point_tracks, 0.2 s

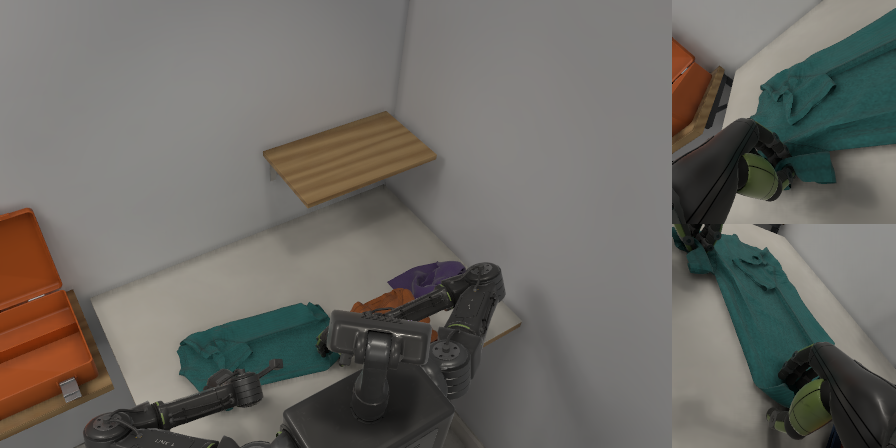R -8 357 1662, -5 72 69, -82 -42 38, 40, tips 15 19 124, 21 74 125, 4 74 125, -12 75 122, -27 77 109. L -267 440 1561, -4 71 70, 69 53 -49, 0, tips 17 -42 122, 21 -58 125, 4 -57 124, -13 -54 121, -28 -56 109. Base. Camera 1429, 5 -72 -70
0: (334.2, 329.3, 1.579)
1: (341.3, 362.0, 1.650)
2: (323.0, 350.7, 1.673)
3: (0.015, 0.019, 0.124)
4: (0.021, 0.074, 0.125)
5: (0.004, 0.074, 0.125)
6: (-0.012, 0.075, 0.122)
7: (-0.027, 0.077, 0.109)
10: (225.1, 372.1, 1.477)
11: (231.4, 400.5, 1.556)
12: (226.5, 395.1, 1.566)
13: (0.017, -0.042, 0.122)
14: (0.021, -0.058, 0.125)
15: (0.004, -0.057, 0.124)
16: (-0.013, -0.054, 0.121)
17: (-0.028, -0.056, 0.109)
base: (0.000, 0.000, 0.000)

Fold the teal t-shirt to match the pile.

0: (334.2, 329.8, 1.580)
1: (341.4, 362.5, 1.652)
2: (322.9, 351.1, 1.675)
3: (0.015, 0.020, 0.124)
6: (-0.012, 0.072, 0.122)
7: (-0.027, 0.074, 0.109)
10: (225.2, 372.8, 1.479)
11: (231.6, 401.4, 1.558)
12: (226.7, 396.0, 1.568)
13: (0.017, -0.054, 0.117)
14: (0.020, -0.050, 0.121)
15: (0.004, -0.054, 0.123)
